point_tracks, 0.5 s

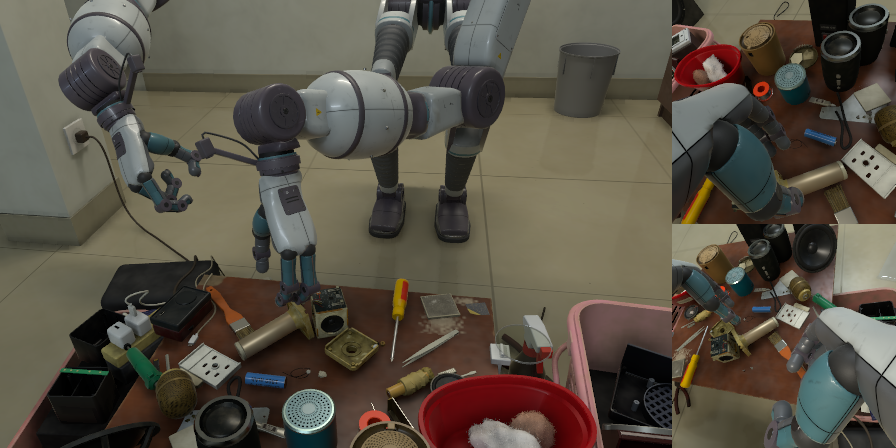R -254 -64 953, 75 42 52, -12 85 -51, 25, tips 24 27 133, 25 90 135, 8 54 93. L -96 86 825, -22 76 61, -57 -61 55, 52, tips 21 -21 153, 30 -94 155, 6 -94 154. Camera 648, -4 -85 -53
0: (131.4, 155.4, 0.890)
1: (197.4, 177.4, 0.964)
2: (191.1, 197.6, 0.941)
3: (0.024, 0.027, 0.133)
4: (0.025, 0.090, 0.135)
5: (0.008, 0.054, 0.093)
10: (286.4, 219.5, 0.752)
11: (262.4, 262.9, 0.845)
12: (286.0, 293.7, 0.806)
13: (0.021, -0.021, 0.153)
14: (0.030, -0.094, 0.155)
15: (0.006, -0.094, 0.154)

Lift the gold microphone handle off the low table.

0: (135.0, 169.3, 0.903)
1: (199.8, 190.3, 0.977)
2: (193.6, 210.5, 0.954)
10: (288.2, 234.7, 0.765)
11: (264.4, 276.2, 0.858)
12: (287.8, 306.9, 0.819)
14: (0.030, -0.094, 0.154)
